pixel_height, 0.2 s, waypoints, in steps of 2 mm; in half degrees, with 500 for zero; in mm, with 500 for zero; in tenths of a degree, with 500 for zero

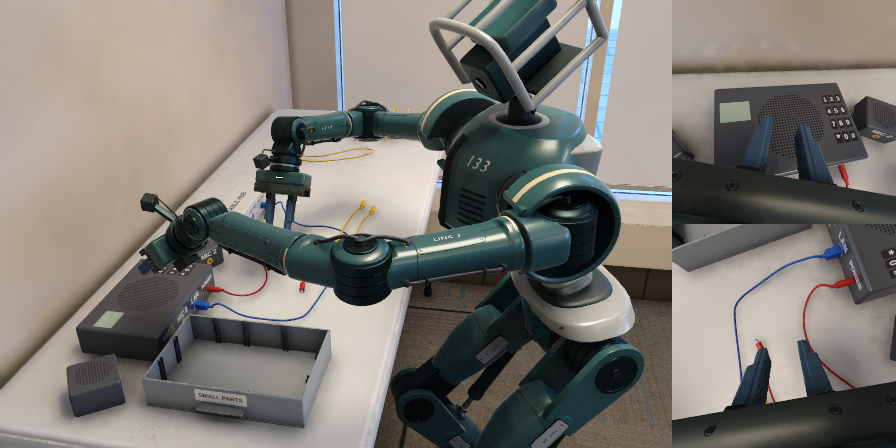R -149 655 1245, -15 87 -46, -95 0 31, 31. L -368 623 1065, -64 64 43, 55 -1 84, 26. Base. Camera 1525, -2 46 89, 100 4 0

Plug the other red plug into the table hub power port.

R287242415499465500500 L151262451500501500500 B500500500
